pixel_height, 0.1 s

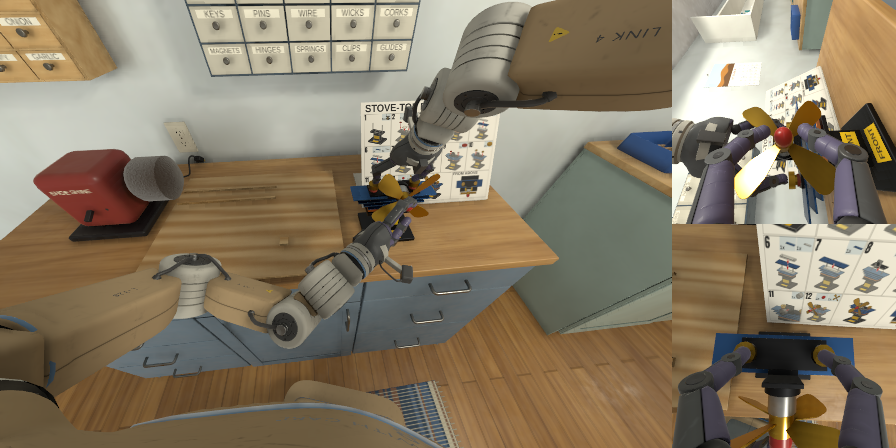R 143 312 443, -7 87 49, 99 1 12, 79, tips 0 -47 146, 0 48 147. L 149 323 333, 70 0 71, 0 100 0, 31, tips 0 24 146, 0 -24 146. Base. Head 11 47. Camera 489, 0 73 69, 100 0 0

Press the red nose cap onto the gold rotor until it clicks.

R395178176500500500504t500496500i500501500 L407212167500500500501t500500500i500500500 B500500500
